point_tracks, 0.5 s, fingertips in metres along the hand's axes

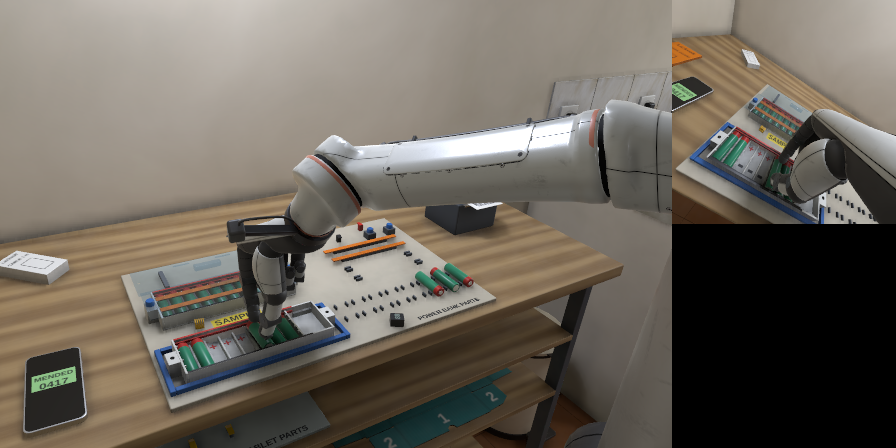R -112 140 790, -11 92 38, -50 -38 78, 8, tips 21 45 177, 22 87 178, 8 61 105, -14 57 93, -30 55 85. Base. Camera 1360, 4 -89 -45
0: (264.6, 243.9, 0.744)
1: (263.2, 321.8, 0.779)
2: (255.9, 312.0, 0.801)
3 thumb: (0.021, 0.045, 0.177)
4 index: (0.022, 0.087, 0.178)
5 middle: (0.008, 0.061, 0.105)
6 ring: (-0.014, 0.057, 0.093)
7 little: (-0.030, 0.055, 0.085)
base: (0.000, 0.000, 0.000)

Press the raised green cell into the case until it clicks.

0: (265.8, 256.1, 0.753)
1: (263.5, 332.6, 0.787)
2: (256.4, 322.8, 0.809)
3 thumb: (0.021, 0.045, 0.176)
4 index: (0.023, 0.088, 0.178)
5 middle: (0.008, 0.061, 0.106)
7 little: (-0.030, 0.055, 0.084)
